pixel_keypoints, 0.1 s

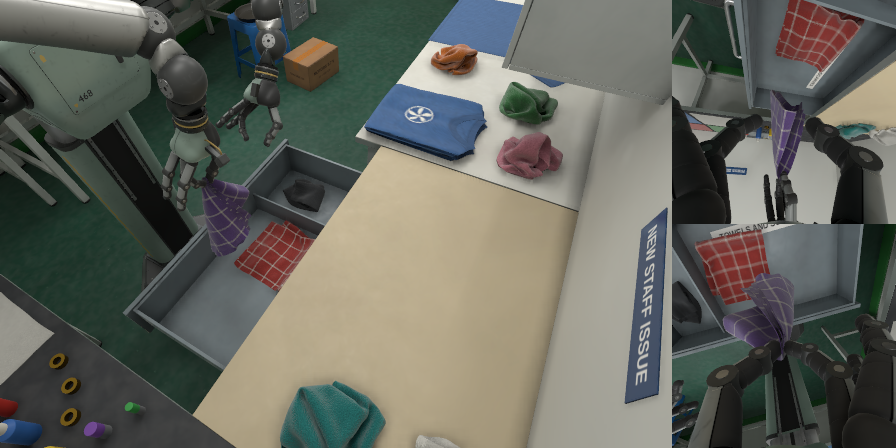R -283 -94 773, -13 61 78, -62 57 -55, 0, tips 0 -11 144, 23 78 145, 0 7 145, -23 77 145. L -212 -232 959, -21 94 27, 93 28 -22, 45, tips 0 32 145, 23 -102 130, 0 -30 146, -23 -103 129. Base. Camera 1592, -4 -59 -81

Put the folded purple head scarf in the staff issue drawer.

R359361494373427492366435490t500509496i500500500m500487494r500500500 L428304510430377500411370498t500500500i500499499m500500500r500501500 B500500500
